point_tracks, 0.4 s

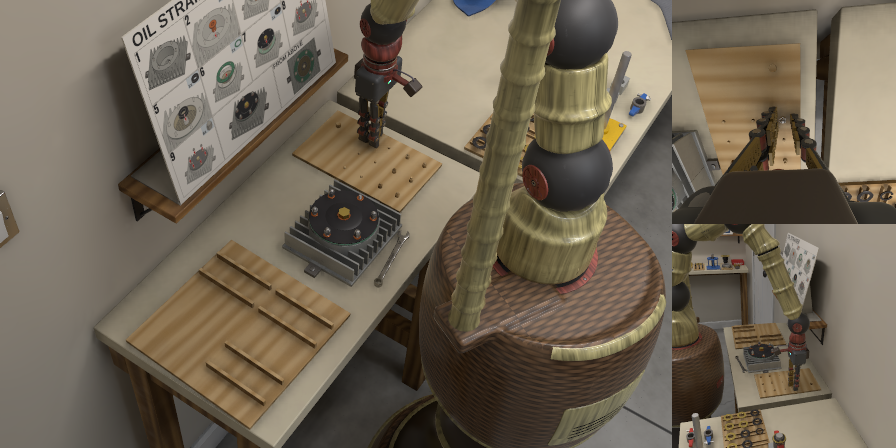R 77 -188 1856, -3 64 77, 59 -61 53, 20. Camera 1329, 3 -64 -77
0: (376.6, 86.4, 1.765)
1: (367.3, 136.3, 1.846)
2: (378.3, 125.5, 1.867)

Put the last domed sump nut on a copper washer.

0: (376.8, 86.4, 1.764)
1: (370.1, 133.6, 1.851)
2: (375.6, 128.1, 1.862)
